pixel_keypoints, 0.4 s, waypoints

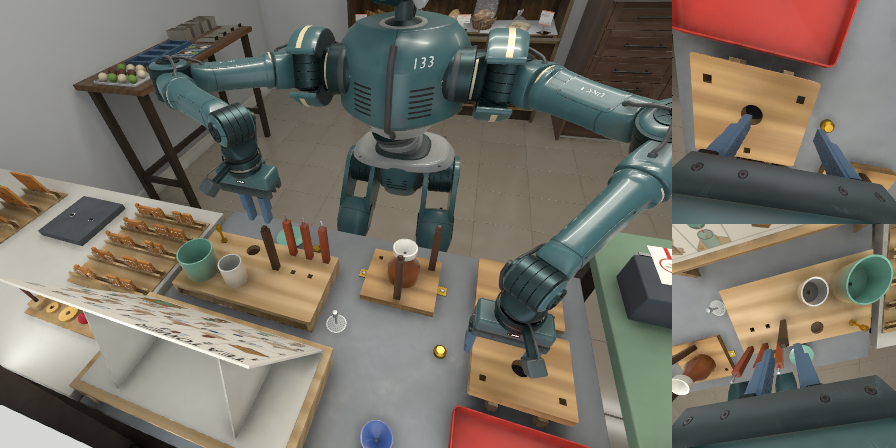R -161 -19 725, 7 71 70, -94 -19 29, 27. L 290 231 616, 8 72 69, -94 -18 29, 87. Base. Camera 1418, -7 -72 -69

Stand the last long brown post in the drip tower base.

R418456568441520560420513561 L677637500 B500500500
